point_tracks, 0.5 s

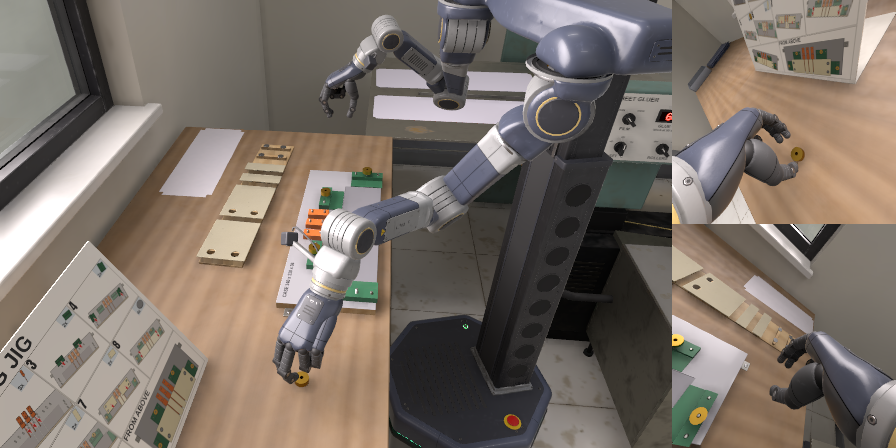R 10 -300 1377, 0 80 60, -98 -11 14, 37, tips 15 21 125, 24 73 126, 6 72 125, -10 41 66, -21 39 59. L -59 231 867, -1 80 60, 58 -48 66, 39, tips 15 -20 125, 24 -74 125, 7 -74 125, -10 -40 66, -21 -39 59. Base. Camera 1578, 1 -80 -60
0: (339.1, 67.1, 1.305)
1: (349.3, 111.9, 1.373)
2: (328.4, 110.3, 1.381)
3: (0.015, 0.021, 0.125)
4: (0.024, 0.073, 0.126)
5: (0.006, 0.072, 0.125)
6: (-0.010, 0.041, 0.066)
7: (-0.021, 0.039, 0.059)
10: (297.3, 310.1, 0.796)
11: (310.4, 348.7, 0.887)
12: (288.7, 371.7, 0.848)
13: (0.015, -0.020, 0.125)
14: (0.024, -0.074, 0.125)
15: (0.007, -0.074, 0.125)
16: (-0.010, -0.040, 0.066)
17: (-0.021, -0.039, 0.059)
base: (0.000, 0.000, 0.000)

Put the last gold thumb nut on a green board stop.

0: (339.1, 67.0, 1.305)
1: (349.3, 111.9, 1.373)
2: (328.4, 110.3, 1.381)
3: (0.015, 0.020, 0.125)
4: (0.023, 0.072, 0.126)
10: (299.1, 326.9, 0.818)
11: (311.4, 362.9, 0.909)
12: (290.5, 385.9, 0.870)
13: (0.015, -0.021, 0.124)
16: (-0.010, -0.041, 0.066)
base: (0.000, 0.000, 0.001)
